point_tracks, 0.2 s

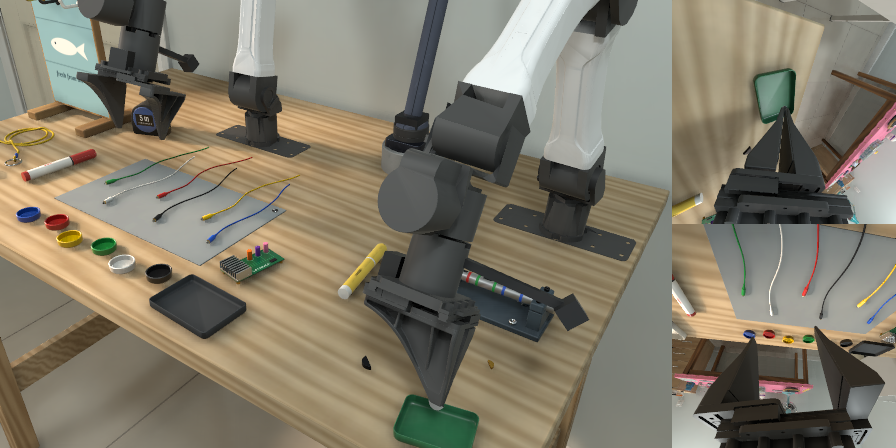R -310 -155 973, -23 95 20, 95 26 -18, 75. L 100 161 584, -28 96 10, -52 -6 -85, 3. Camera 1281, 0 -86 -51
0: (153.1, 50.0, 0.949)
1: (114.4, 119.0, 0.982)
2: (167.2, 133.0, 0.964)
10: (476.8, 272.8, 0.572)
11: (434.4, 393.5, 0.574)
12: (443.3, 389.3, 0.594)

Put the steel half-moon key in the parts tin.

10: (476.0, 278.8, 0.573)
11: (434.0, 399.0, 0.576)
12: (441.7, 395.4, 0.593)
